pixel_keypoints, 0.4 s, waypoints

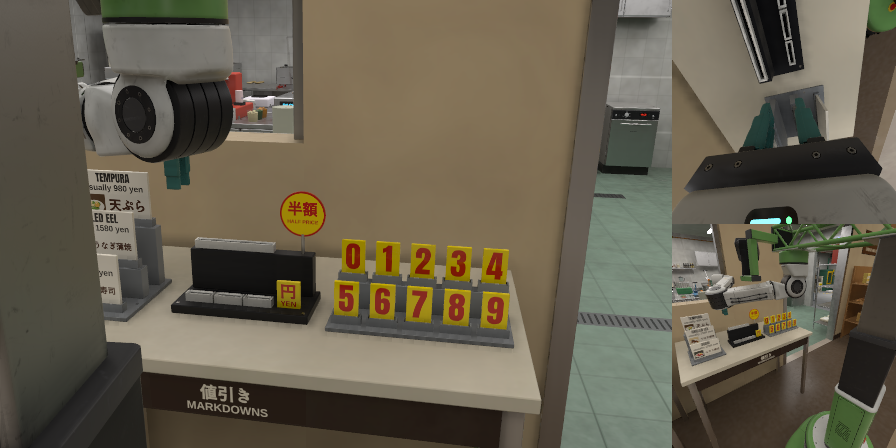R -333 -90 1308, 0 96 29, -22 28 -93, 32. Base. Camera 575, 1 -96 -29

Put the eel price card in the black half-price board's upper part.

R271366518284444518271453518 B500500500
